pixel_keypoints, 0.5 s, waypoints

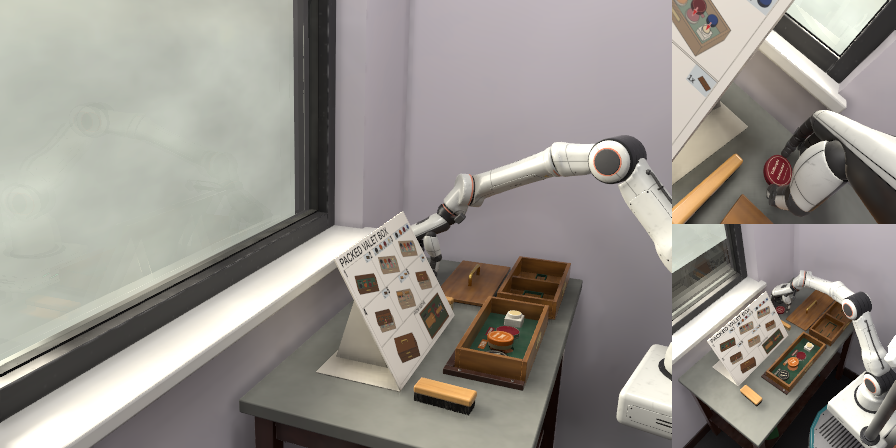R 219 153 1882, -2 97 23, -97 -8 22, 34, tips 21 28 176, 21 103 178, 9 62 94, -14 59 83, -31 58 76. Base. Camera 703, 1 -96 -27

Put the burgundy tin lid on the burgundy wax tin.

R612505458616570460602569457t500506499i501495500m500500501r500500501l501500500
